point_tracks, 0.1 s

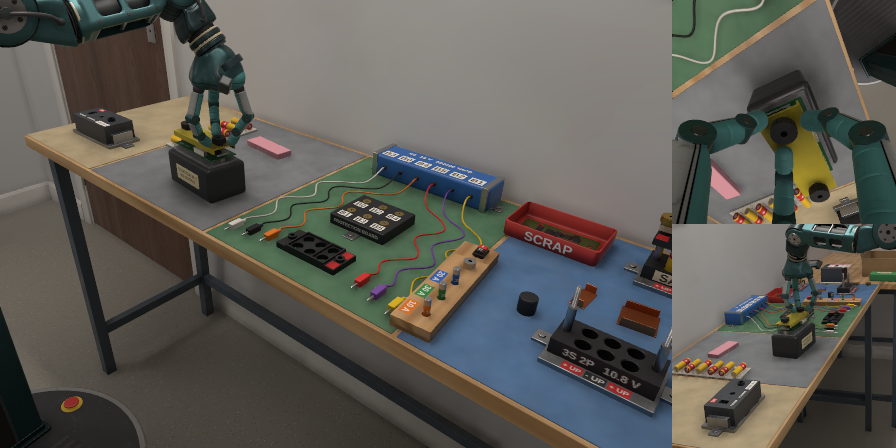R -217 -163 985, -8 86 50, -98 -16 12, 35, tips 0 -26 153, 23 13 152, -22 13 152. Base. Camera 1272, 2 -87 -49
0: (215.8, 68.9, 0.925)
1: (231.9, 136.5, 0.982)
2: (203.4, 132.3, 0.989)
3: (0.000, -0.026, 0.153)
4: (0.023, 0.013, 0.152)
5: (-0.022, 0.013, 0.152)
base: (0.000, 0.000, 0.000)

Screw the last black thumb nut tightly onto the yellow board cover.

0: (216.2, 69.1, 0.929)
1: (232.7, 134.5, 0.995)
2: (202.5, 135.5, 0.977)
3: (0.000, -0.025, 0.152)
5: (-0.023, 0.013, 0.152)
